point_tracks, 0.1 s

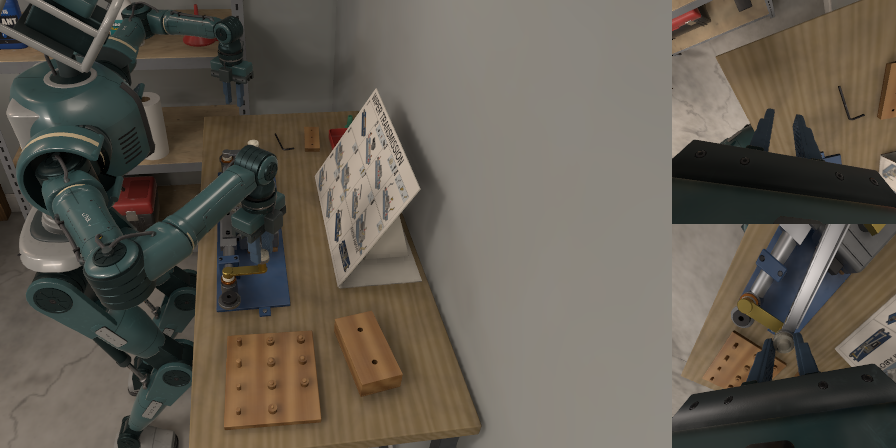R -149 56 1149, -4 77 64, 52 -53 67, 27. L -295 -360 1667, -4 76 65, 93 27 -26, 27. Base. Camera 928, 4 -76 -65
0: (257.7, 203.6, 1.072)
1: (253.4, 257.5, 1.134)
2: (267.7, 244.2, 1.165)
10: (230.3, 60.4, 1.589)
11: (240.6, 101.1, 1.660)
12: (226.3, 97.6, 1.673)
base: (0.000, 0.000, 0.000)

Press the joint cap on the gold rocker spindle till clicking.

0: (257.6, 201.9, 1.070)
1: (253.6, 255.7, 1.132)
2: (267.3, 243.0, 1.162)
